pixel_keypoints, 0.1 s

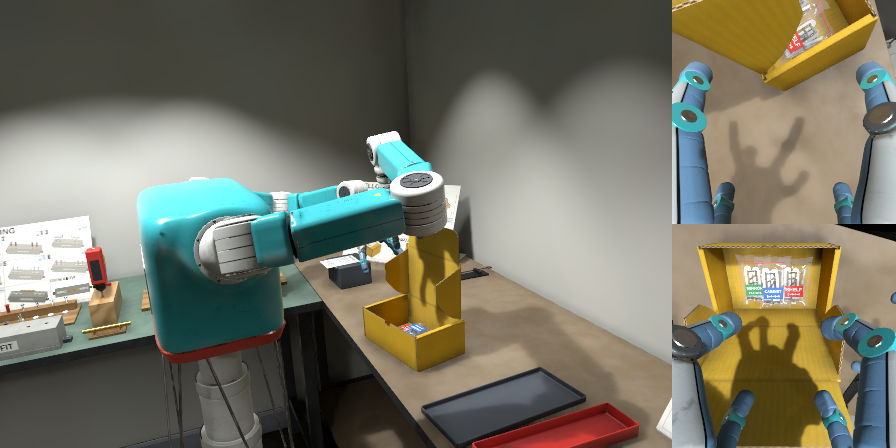R 152 29 1252, 19 93 31, 24 -36 90, 82, tips 0 -49 123, 45 0 123, 0 46 123, -46 0 123. L 128 103 1451, 38 90 -21, -72 15 -68, 126, tips 0 73 123, 73 0 123, 0 -73 123, -73 0 123. Base. Camera 1461, -8 -96 -26

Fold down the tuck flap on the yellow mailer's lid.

R556422507564503515569483502t500507500i489500500m500488500r512500500 L539502514543562505574550511t500500500i500500500m500500500r500500500 B500500500
